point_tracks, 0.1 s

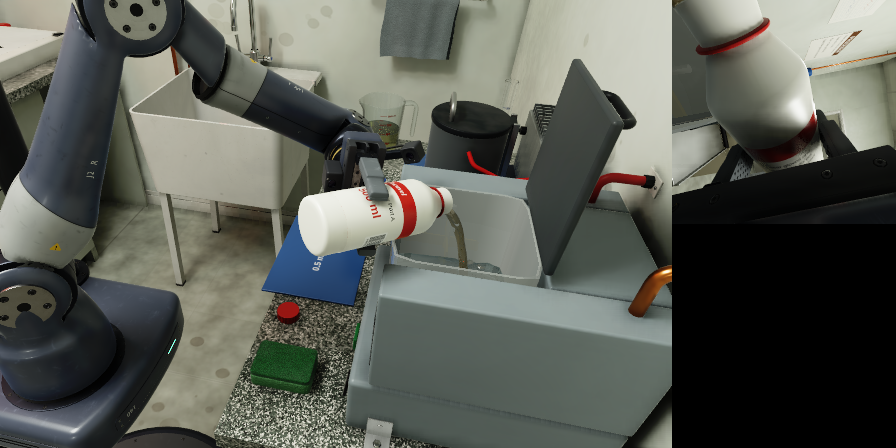R 40 -4 530, 12 57 -81, 13 -82 -56, 65. Camera 646, 3 -80 -60
0: (354.3, 168.5, 0.628)
1: (363.9, 248.8, 0.554)
2: (377.2, 186.8, 0.507)

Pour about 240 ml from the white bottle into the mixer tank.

0: (355.3, 167.3, 0.628)
1: (365.1, 242.9, 0.549)
2: (378.6, 187.2, 0.509)
